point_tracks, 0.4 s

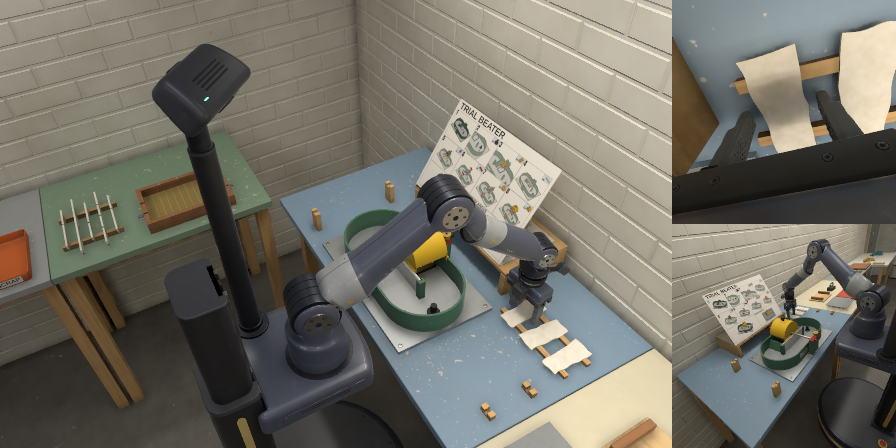R 500 228 1466, 7 74 67, 49 56 -67, 69. Base. Camera 1212, -7 -74 -67
0: (530.4, 278.3, 1.386)
1: (511.2, 298.0, 1.496)
2: (535.1, 320.0, 1.436)
base: (0.000, 0.000, 0.000)

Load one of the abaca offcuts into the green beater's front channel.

0: (529.9, 279.9, 1.390)
1: (512.2, 300.6, 1.496)
2: (533.4, 320.1, 1.443)
